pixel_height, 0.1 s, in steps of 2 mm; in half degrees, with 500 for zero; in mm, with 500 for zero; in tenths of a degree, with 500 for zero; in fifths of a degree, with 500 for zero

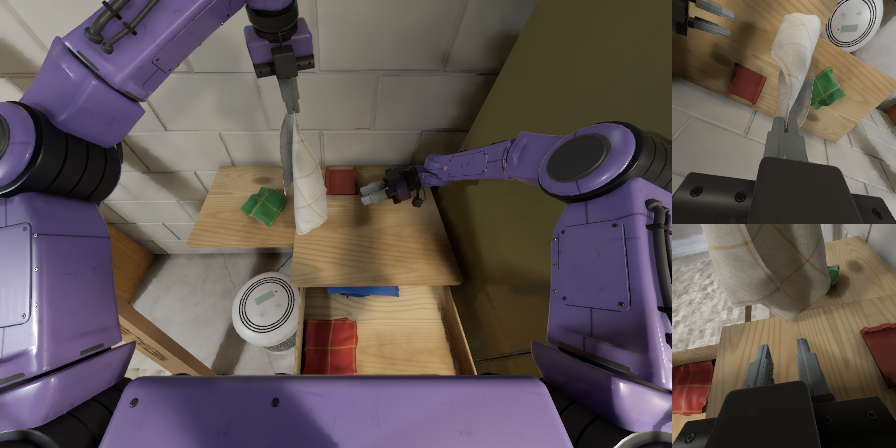R 89 495 460, -88 47 0, 0 0 100, 28. L -86 220 447, 0 98 21, -96 6 -27, 2. Base. Head 0 54. Camera 1531, 0 81 58, 100 0 0

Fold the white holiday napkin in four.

R365195518 L291103656501532507498 E500499
